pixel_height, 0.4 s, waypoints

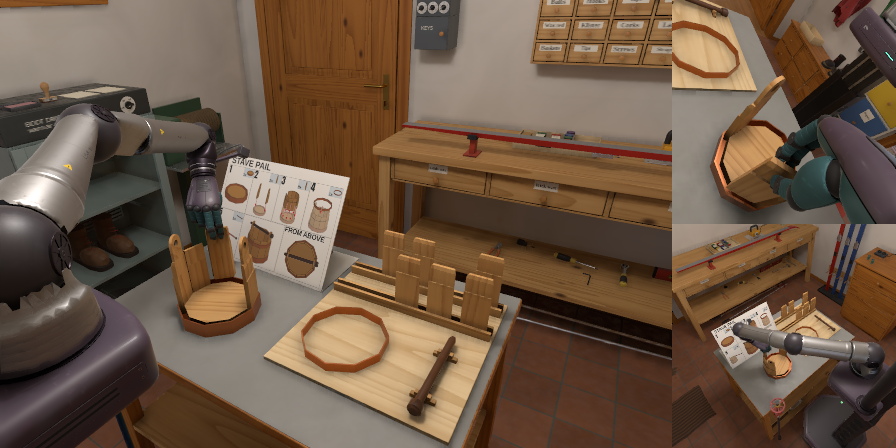R -307 496 943, 1 100 -3, 19 -3 -98, 4, tips 15 38 124, 23 57 125, 7 57 125, -10 43 56, -22 41 51. Base. Camera 669, -2 46 89, 100 3 0

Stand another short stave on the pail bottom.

R214234167494501499496t502515494i499492497m499493496r500500500l500500500 B500500500
